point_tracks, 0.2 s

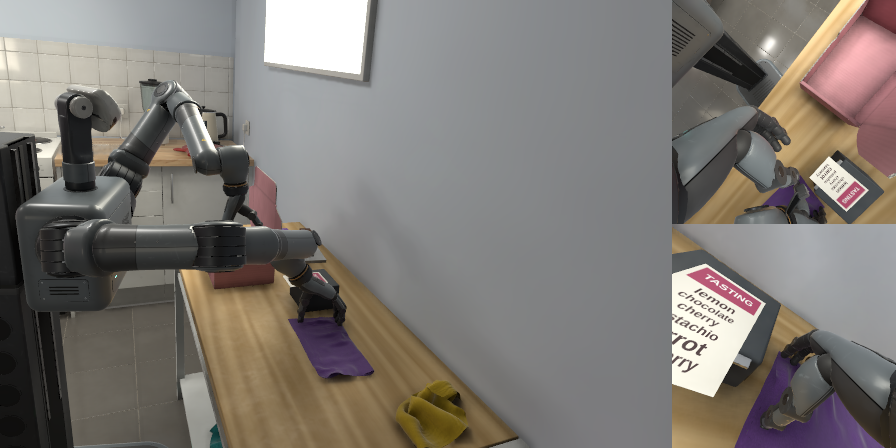R -45 254 1311, -7 94 33, 97 0 23, 84, tips 17 -4 123, 28 96 125, 6 96 124, -17 97 121. L -225 35 1301, 61 70 37, 78 -63 -8, 36, tips 17 -21 124, 26 -73 125, 6 -73 125, -15 -73 121. Base. Camera 1478, 9 -94 -32
0: (321.2, 276.1, 1.272)
1: (299.7, 316.7, 1.300)
2: (336.9, 314.9, 1.323)
3: (0.017, -0.004, 0.123)
4: (0.028, 0.096, 0.125)
5: (0.006, 0.096, 0.124)
6: (-0.017, 0.097, 0.121)
10: (221.4, 204.3, 1.256)
11: (259.9, 229.5, 1.299)
12: (244.3, 242.2, 1.303)
13: (0.017, -0.021, 0.124)
14: (0.026, -0.073, 0.125)
15: (0.006, -0.073, 0.125)
16: (-0.015, -0.073, 0.121)
base: (0.000, 0.000, 0.000)

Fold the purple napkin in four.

0: (319.6, 277.4, 1.274)
1: (296.7, 318.1, 1.300)
2: (337.3, 316.1, 1.325)
3: (0.018, -0.010, 0.123)
4: (0.028, 0.098, 0.125)
5: (0.006, 0.099, 0.124)
6: (-0.017, 0.099, 0.121)
10: (221.7, 204.3, 1.257)
11: (260.1, 229.5, 1.299)
12: (244.5, 242.3, 1.304)
